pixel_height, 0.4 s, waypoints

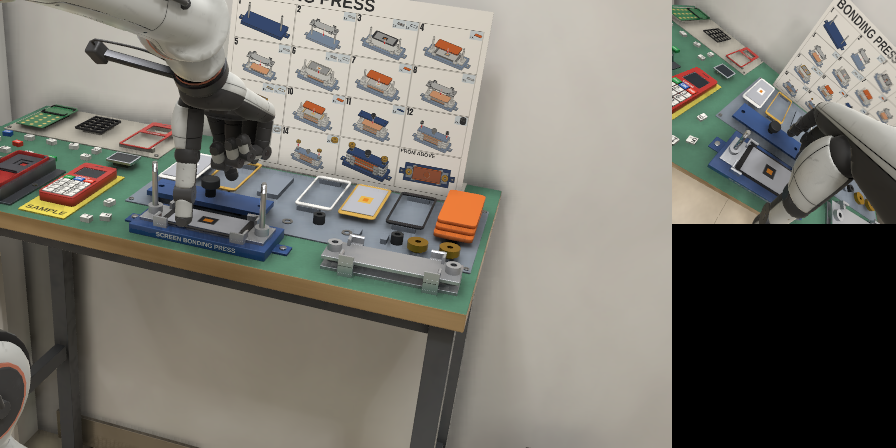R -133 456 1036, 1 100 0, 27 0 96, 99, tips 21 -15 175, 22 149 176, 9 62 106, -14 57 94, -30 55 85. Base. Camera 523, 4 43 90, 100 -9 0

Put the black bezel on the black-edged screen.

R224172090500514500473t500518502i500479502m499499499r500500500l500500499 B500500500
